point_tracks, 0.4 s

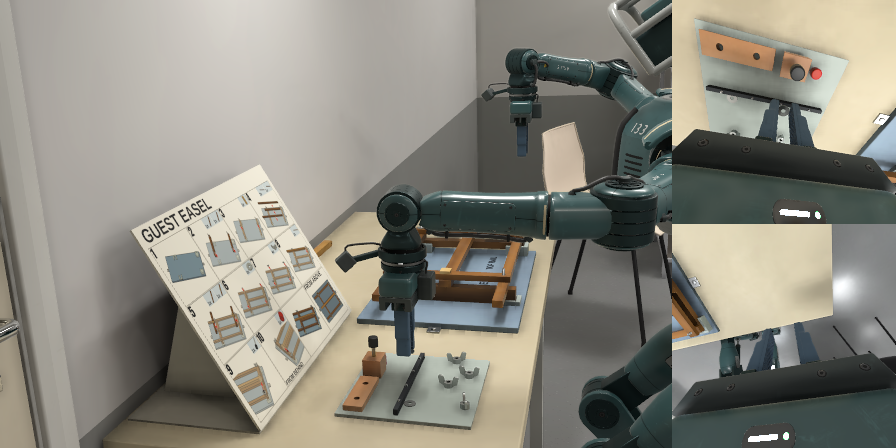R 448 -178 1922, 6 96 26, 30 -27 91, 30. L 104 180 1193, 5 97 25, 30 -26 92, 16. Base. Camera 1323, -6 -96 -26
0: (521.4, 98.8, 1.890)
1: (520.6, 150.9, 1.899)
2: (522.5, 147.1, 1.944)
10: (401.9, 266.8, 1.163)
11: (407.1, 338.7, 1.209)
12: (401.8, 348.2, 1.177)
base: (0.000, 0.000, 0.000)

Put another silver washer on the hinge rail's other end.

0: (521.4, 98.9, 1.890)
1: (520.5, 150.9, 1.899)
2: (522.4, 147.1, 1.944)
10: (427.3, 239.2, 1.245)
11: (430.7, 309.2, 1.285)
12: (428.3, 313.7, 1.266)
